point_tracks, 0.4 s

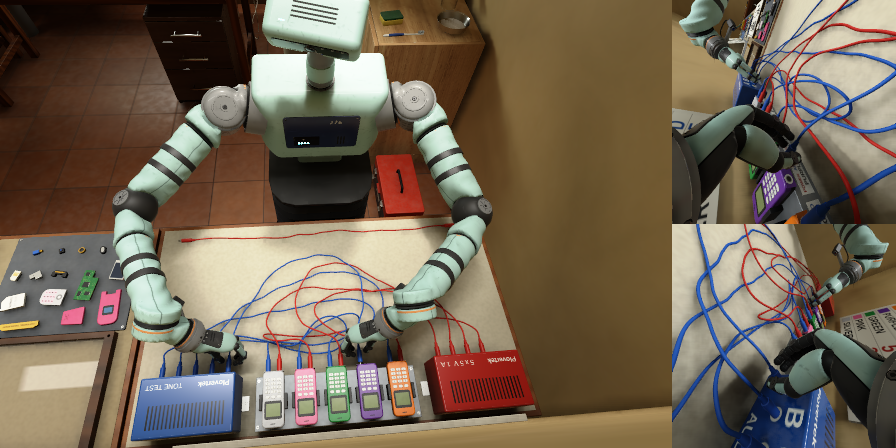R -236 297 790, -2 76 65, 100 -3 6, 18, tips 13 24 104, 20 54 105, 6 54 106. L 53 284 810, 0 75 66, 99 -7 8, 17, tips 13 -25 105, 20 -55 106, 5 -54 105. Base. Camera 892, 4 -51 -86
0: (217.1, 327.1, 0.712)
1: (219.1, 358.5, 0.789)
2: (236.5, 357.7, 0.791)
3: (0.013, 0.024, 0.104)
4: (0.020, 0.054, 0.105)
5: (0.006, 0.054, 0.106)
10: (361.2, 318.2, 0.731)
11: (366.6, 348.0, 0.812)
12: (350.4, 349.6, 0.809)
13: (0.013, -0.025, 0.105)
14: (0.020, -0.055, 0.106)
15: (0.005, -0.054, 0.105)
base: (0.000, 0.000, 0.000)

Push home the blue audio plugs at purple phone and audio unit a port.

0: (220.0, 310.0, 0.747)
1: (219.2, 354.5, 0.795)
2: (236.4, 353.4, 0.798)
5: (0.006, 0.055, 0.106)
10: (358.5, 300.8, 0.768)
11: (366.1, 343.5, 0.819)
12: (349.7, 344.8, 0.816)
14: (0.021, -0.055, 0.105)
15: (0.005, -0.055, 0.105)
